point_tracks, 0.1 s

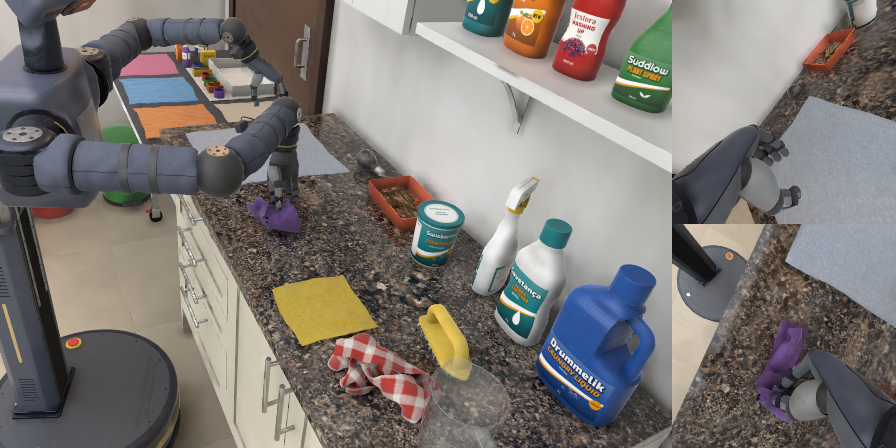R -137 -42 1311, 10 97 -20, -25 22 94, 0, tips 17 38 125, 23 51 126, 8 51 126, -12 47 121, -28 49 109. L -204 -358 1623, -12 82 56, -99 -7 -12, 45, tips 15 -17 124, 21 -76 125, 4 -77 125, -13 -77 122, -28 -78 109. Base. Camera 1509, 12 -82 -56
0: (274.0, 157.8, 1.335)
1: (278.6, 204.4, 1.301)
2: (277.4, 206.4, 1.320)
3: (0.017, 0.038, 0.125)
4: (0.023, 0.051, 0.126)
5: (0.008, 0.051, 0.126)
6: (-0.012, 0.047, 0.121)
7: (-0.028, 0.049, 0.109)
10: (268.5, 62.6, 1.556)
11: (255.3, 101.2, 1.620)
12: (277.2, 103.3, 1.627)
13: (0.015, -0.017, 0.124)
14: (0.021, -0.076, 0.125)
15: (0.004, -0.077, 0.125)
16: (-0.013, -0.077, 0.122)
17: (-0.028, -0.078, 0.109)
base: (0.000, 0.000, 0.000)

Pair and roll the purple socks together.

0: (270.9, 161.5, 1.350)
1: (277.9, 205.5, 1.306)
2: (276.5, 208.4, 1.325)
3: (0.020, 0.075, 0.106)
4: (0.018, 0.029, 0.115)
5: (0.005, 0.039, 0.119)
10: (268.5, 62.5, 1.555)
11: (255.3, 101.2, 1.619)
12: (277.2, 103.3, 1.626)
14: (0.021, -0.077, 0.125)
16: (-0.013, -0.077, 0.121)
